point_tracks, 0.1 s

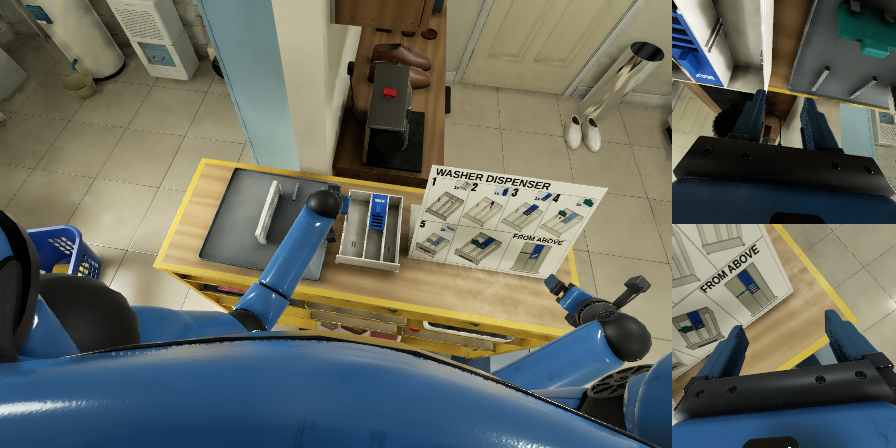R 542 160 723, 36 -10 93, 81 54 -25, 94. L 2 -70 930, 13 -14 98, -98 -16 11, 44. Base. Head 9 63. Camera 907, 0 -45 -89
0: (593.1, 311.9, 0.611)
1: (547.8, 278.3, 0.737)
2: (597.4, 307.8, 0.708)
10: (329.6, 202.1, 0.812)
11: (325.1, 197.5, 0.934)
12: (346.4, 200.8, 0.927)
base: (0.000, 0.000, 0.000)
head: (0.153, 1.100)

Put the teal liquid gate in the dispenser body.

0: (593.3, 312.1, 0.611)
1: (547.9, 278.5, 0.737)
2: (597.6, 308.0, 0.708)
10: (313.2, 212.2, 0.802)
11: (310.0, 205.5, 0.923)
12: (331.4, 209.0, 0.917)
base: (0.000, 0.000, -0.001)
head: (0.152, 1.100)
